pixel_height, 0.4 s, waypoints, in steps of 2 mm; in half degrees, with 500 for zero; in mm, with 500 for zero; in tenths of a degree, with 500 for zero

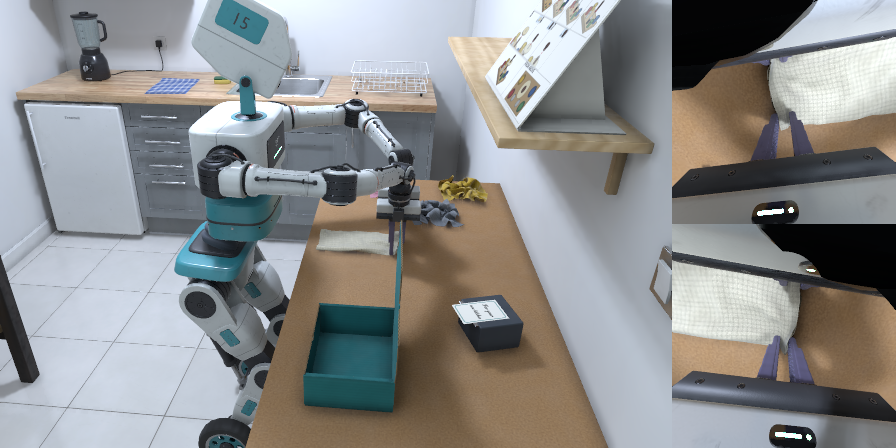R 188 859 1453, 0 100 0, 99 0 -10, 16. L 200 859 1559, 0 100 0, -99 0 11, 20. Base. Camera 1673, 0 47 88, 100 0 0

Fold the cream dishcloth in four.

R395250405500501501497 L395234406501499500492 B500500499
